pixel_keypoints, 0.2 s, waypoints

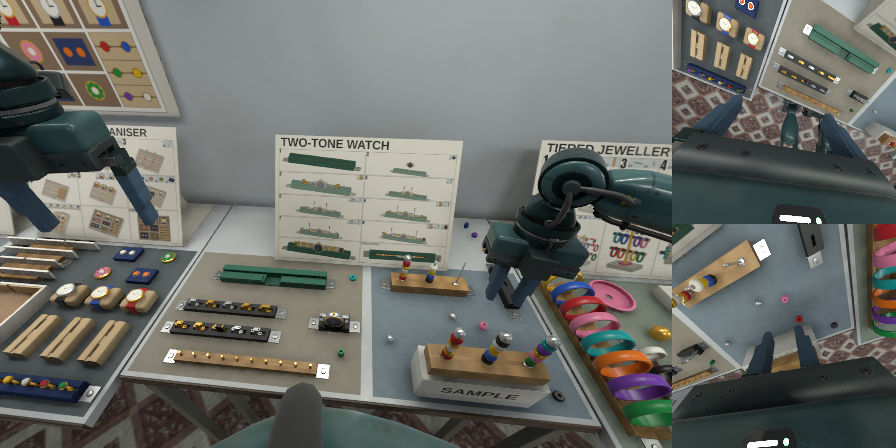R 280 117 433, -3 83 55, 95 19 -23, 29. L -300 -9 327, 0 76 65, 99 -7 9, 110. Base. Camera 493, 0 -77 -64

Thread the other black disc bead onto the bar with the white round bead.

R791580342708645398744689334 L189342502316483499206493500 B499500500
